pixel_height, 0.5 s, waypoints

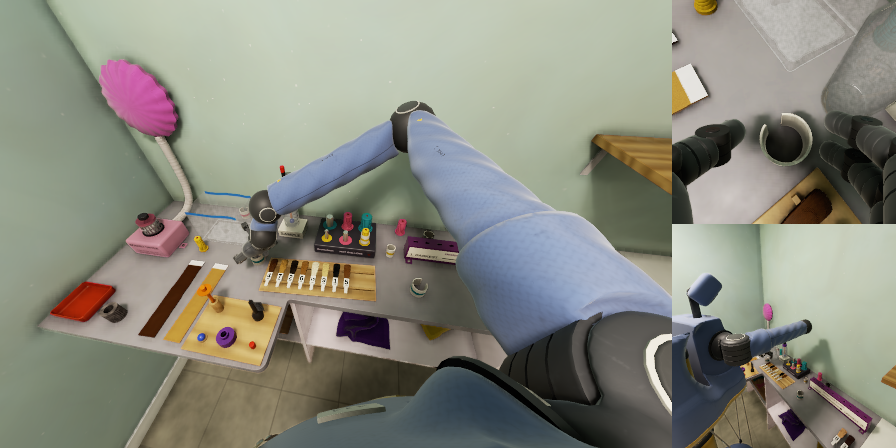R -317 687 552, -41 81 43, 72 -1 69, 69, tips 0 -47 177, 15 45 178, -15 45 178. Head -19 44. Camera 755, 0 70 71, 100 0 0

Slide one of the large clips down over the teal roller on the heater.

R256254040500500500483t500509500i500491500m500491500
